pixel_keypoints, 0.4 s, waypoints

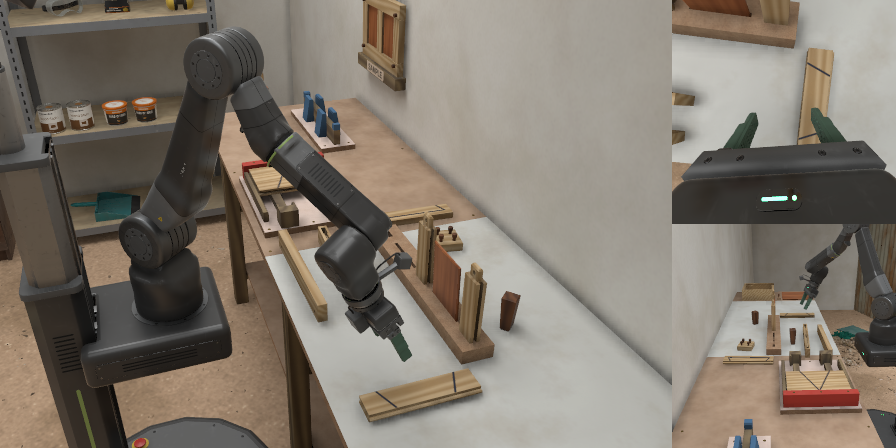R 100 213 1174, 39 71 59, 49 38 -79, 77. Base. Camera 864, -1 -87 -50

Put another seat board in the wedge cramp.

R547658466560695469583750464 B500500500
